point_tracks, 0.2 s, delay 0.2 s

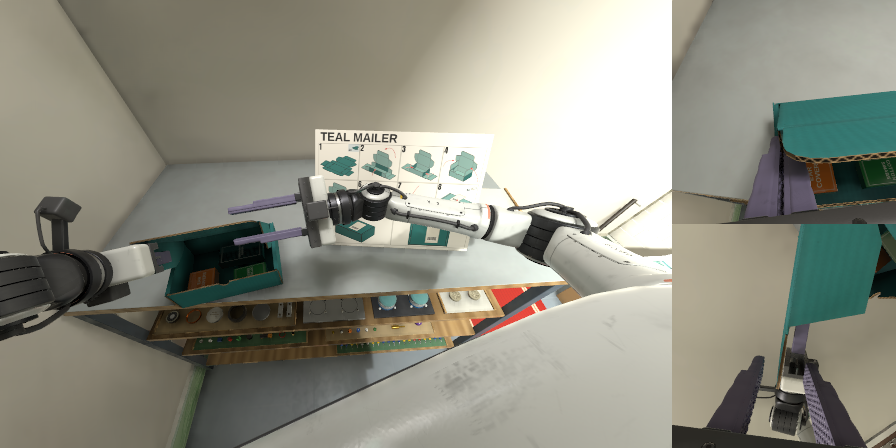R -175 3 406, -97 19 -17, 19 98 1, 44. L -357 70 458, -17 2 99, 96 -24 17, 2. Base. Head -20 49. Camera 1319, 0 -66 -75
0: (304.3, 213.0, 0.426)
1: (235.2, 207.4, 0.405)
2: (241.9, 242.2, 0.406)
10: (113.1, 267.1, 0.340)
11: (166.1, 255.7, 0.460)
12: (154.4, 258.6, 0.456)
base: (0.000, 0.000, 0.000)
head: (-0.352, 0.850)

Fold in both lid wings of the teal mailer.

0: (303.8, 212.8, 0.425)
1: (236.9, 218.4, 0.406)
2: (239.5, 231.5, 0.406)
10: (113.5, 268.1, 0.341)
11: (176.4, 253.7, 0.464)
12: (144.5, 261.4, 0.454)
